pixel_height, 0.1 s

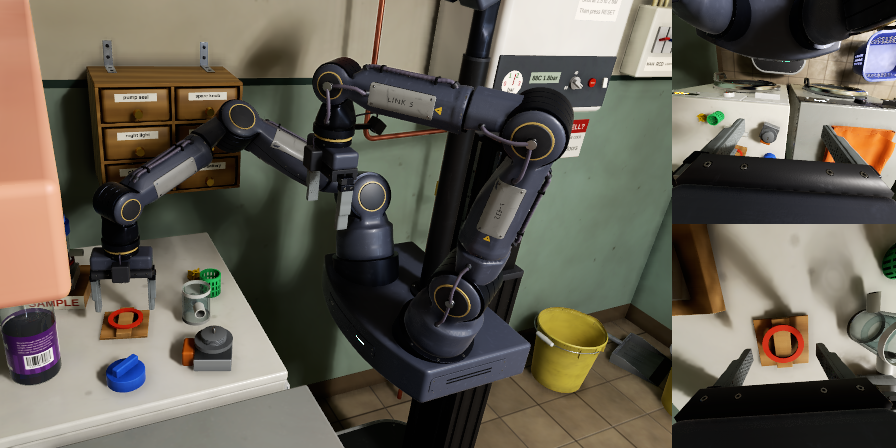R -356 712 989, 0 100 0, 98 0 22, 90. L 26 437 941, 0 100 0, 43 0 -90, 110. Base. Camera 765, 4 44 89, 100 -10 0

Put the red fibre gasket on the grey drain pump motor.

R124304051 L325206328500500500500 B500500500
